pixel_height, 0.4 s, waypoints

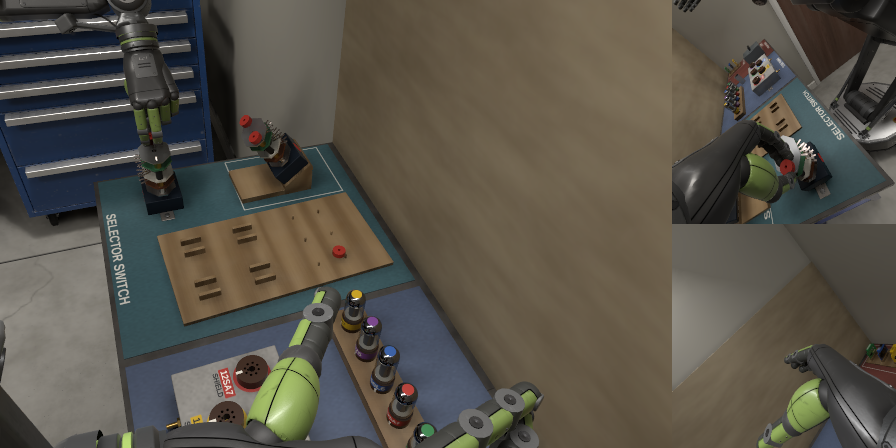R 64 247 162, 56 14 82, 83 -6 -55, 96, tips 15 -12 123, 21 106 124, 4 106 125, -13 107 122, -28 104 102. L -278 559 785, 0 100 1, -40 -1 92, 14, tips 15 -33 124, 24 -61 125, 6 -62 125, -10 -43 56, -22 -42 51. Base. Camera 684, 6 69 72, 100 -9 0

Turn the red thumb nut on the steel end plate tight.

R415353436 L149133125499596501486t499486495i499506498m500508497r500500500l500500500 B500500500
